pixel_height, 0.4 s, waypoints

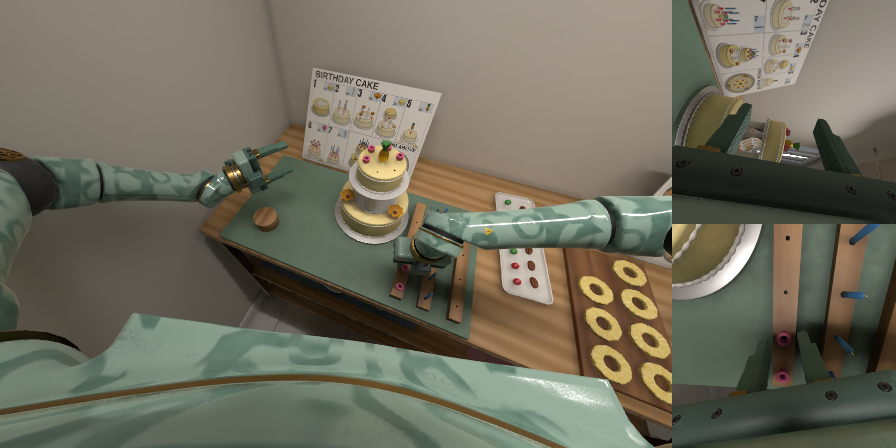R 186 542 223, 1 99 14, 99 1 -14, 32. L -138 418 478, 85 -1 53, -1 -100 0, 72. Base. Camera 613, 0 84 54, 100 0 0

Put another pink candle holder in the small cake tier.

R405266047500500500500 L284157195 B500500500
